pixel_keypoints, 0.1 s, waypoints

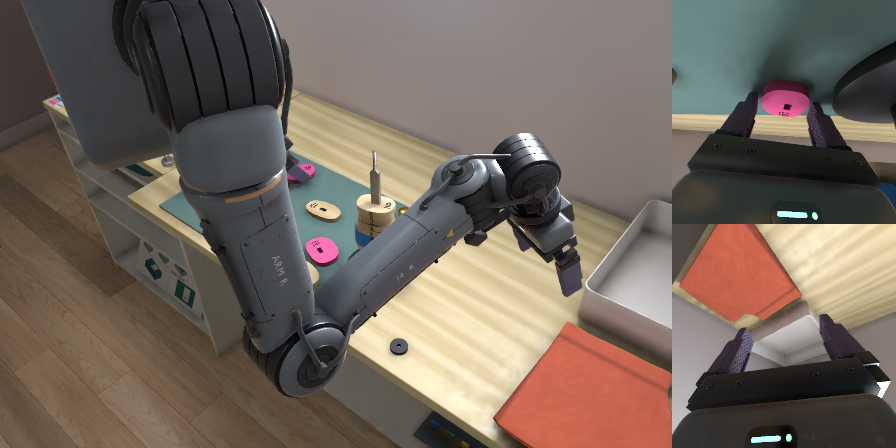R 316 58 908, 39 61 69, -37 -59 72, 94. L -97 -139 1575, 57 43 70, -43 -57 70, 70. Base. Camera 948, -7 -75 -65

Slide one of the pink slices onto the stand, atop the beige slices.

R697482501 L432382499458410491466425509 B500499500
